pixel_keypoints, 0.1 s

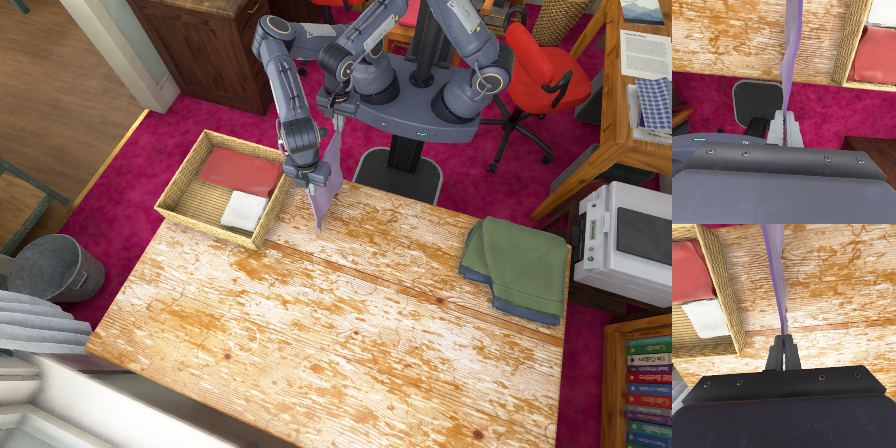R -69 -96 910, 3 42 91, 94 30 -17, 3. L 9 -296 994, 3 41 91, -94 -30 17, 3. Base. Camera 1837, -4 -41 -91

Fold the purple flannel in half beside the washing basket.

R469409500472446499477448501 L501307500500352499505353501 B500500500
